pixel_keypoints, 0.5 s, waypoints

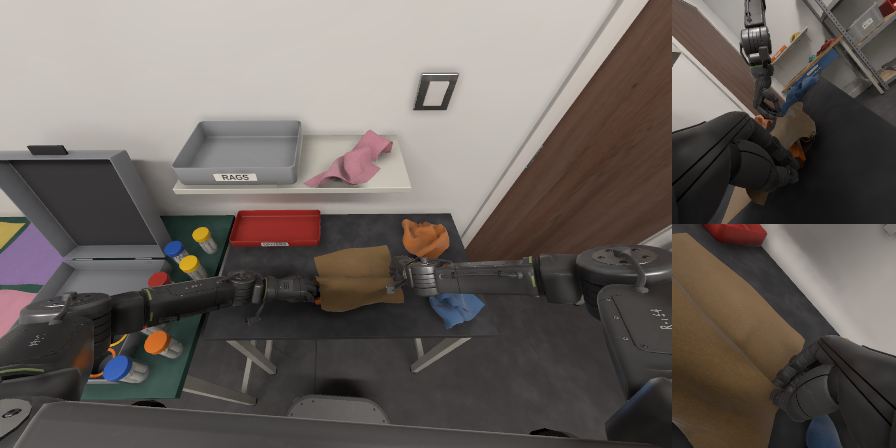R 179 163 750, 1 65 76, -15 -75 64, 0, tips 14 37 102, 18 47 105, 3 45 104, -10 42 102, -24 44 92. L -72 215 713, 46 49 74, -87 41 27, 0, tips 12 -36 105, 18 -43 106, 3 -42 105, -10 -42 102, -23 -44 92. Base. Camera 708, 0 -63 -78

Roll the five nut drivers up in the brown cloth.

R566546500t500511495i498491497m500498499r500500500l500500500 L457589503t501496499i499503500m500500500r500500500l500500500 B500500500
